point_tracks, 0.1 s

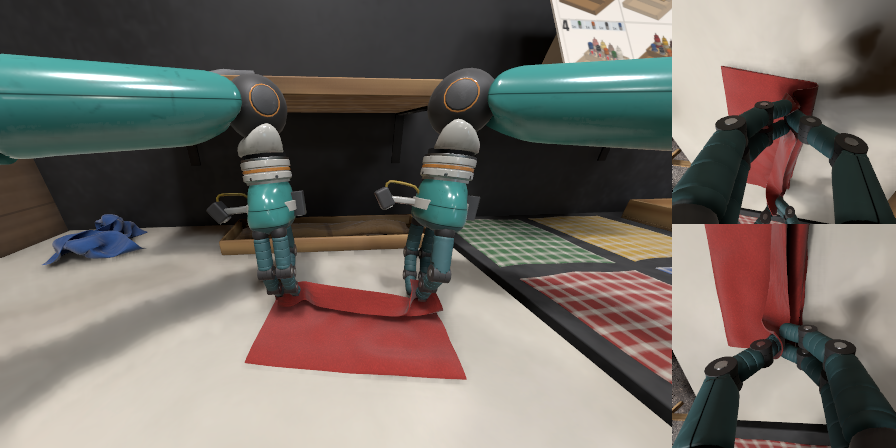R 119 88 314, -12 97 22, 3 -21 98, 0, tips 0 -8 145, 12 4 147, -12 2 147. L -71 89 321, 11 97 22, 2 -22 97, 0, tips 0 11 145, 12 0 146, -12 0 146. Base. Head -5 22. Camera 250, 0 -93 -38
0: (438.7, 200.7, 0.288)
1: (422.6, 289.1, 0.304)
2: (417.8, 282.1, 0.324)
3: (0.000, -0.008, 0.145)
4: (0.012, 0.004, 0.147)
5: (-0.012, 0.002, 0.147)
10: (271.5, 202.3, 0.295)
11: (287.2, 281.9, 0.331)
12: (283.9, 288.8, 0.311)
13: (0.000, 0.011, 0.145)
14: (0.012, 0.000, 0.146)
15: (-0.012, 0.000, 0.146)
base: (0.000, 0.000, 0.000)
head: (-0.088, 0.386)

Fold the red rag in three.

0: (438.6, 203.6, 0.283)
1: (425.0, 295.4, 0.293)
2: (419.9, 288.5, 0.313)
3: (0.000, 0.018, 0.130)
4: (0.012, -0.017, 0.136)
5: (-0.012, -0.017, 0.135)
10: (271.1, 205.3, 0.290)
11: (285.5, 288.2, 0.320)
12: (281.8, 295.2, 0.300)
13: (0.000, -0.013, 0.132)
14: (0.012, 0.018, 0.136)
15: (-0.012, 0.018, 0.136)
